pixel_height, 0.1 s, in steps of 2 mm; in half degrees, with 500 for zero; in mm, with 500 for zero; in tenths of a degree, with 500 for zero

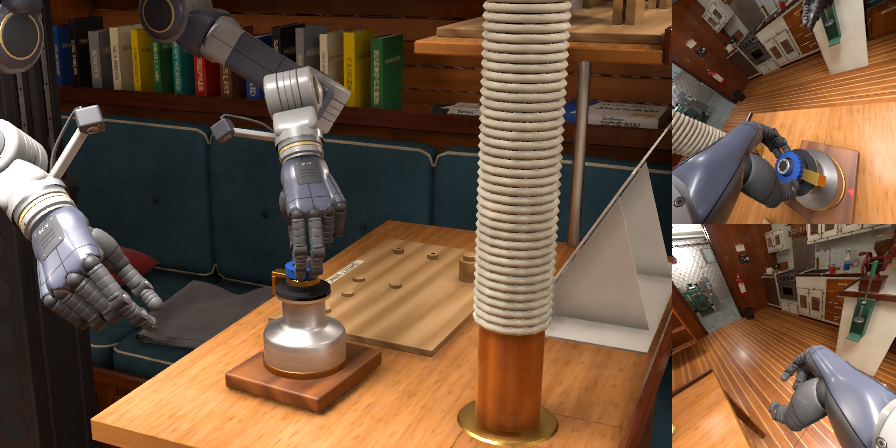R -193 357 875, 71 71 5, 6 1 -100, 20, tips 15 23 124, 15 71 125, 6 43 74, -10 41 66, -21 39 59. L -49 413 1172, 0 100 1, -25 -1 97, 38, tips 15 -20 124, 24 -73 125, 6 -74 125, -10 -42 57, -22 -41 51. Base. Camera 1440, 0 29 96, 100 1 0

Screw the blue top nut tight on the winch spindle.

R147309542500500500499t500500500i500500500m500500501r500500500l500500500 L301262514499543501485t501480496i499509498m500510497r500500500l501500500 B500500500
